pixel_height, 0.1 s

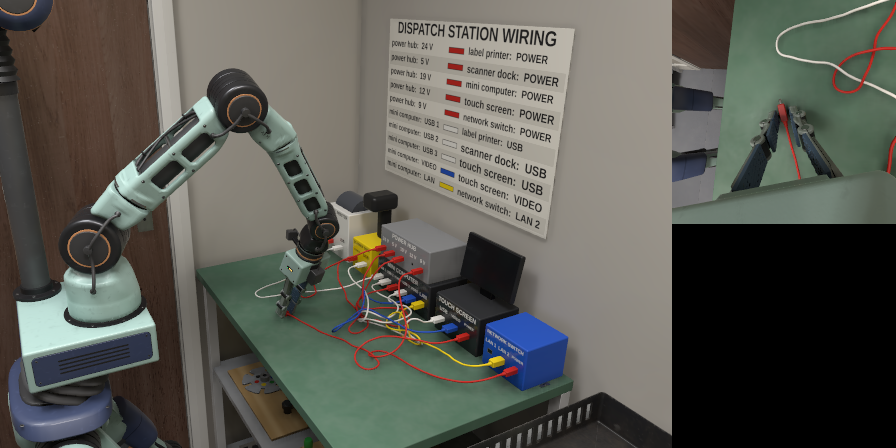R -115 706 1309, -31 91 28, 67 0 74, 21. Base. Camera 730, 0 35 94, 100 -1 0

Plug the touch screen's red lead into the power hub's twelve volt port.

R286307021500500500501 B500500500
